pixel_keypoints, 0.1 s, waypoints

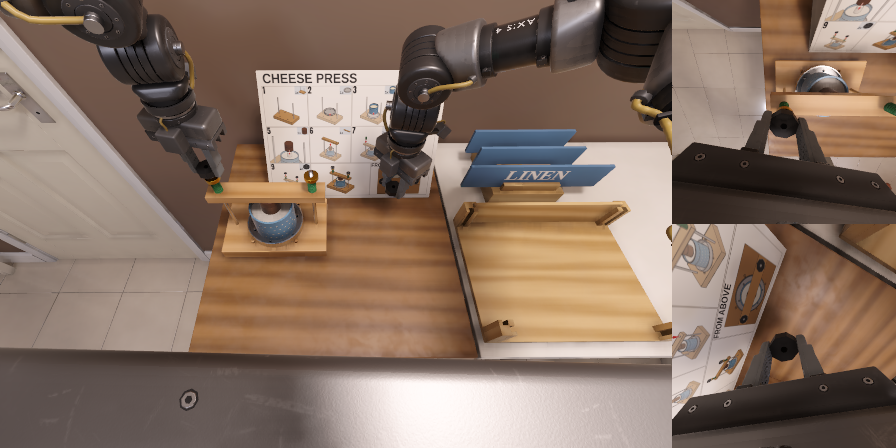R 131 -84 665, 0 52 85, 62 67 -41, 34. L -237 -104 538, -1 52 85, 98 18 -11, 34. Base. Camera 635, 0 -52 -85

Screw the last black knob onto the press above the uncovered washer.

R542351374525414389543430398 L341332505382417504360412503 B500500500
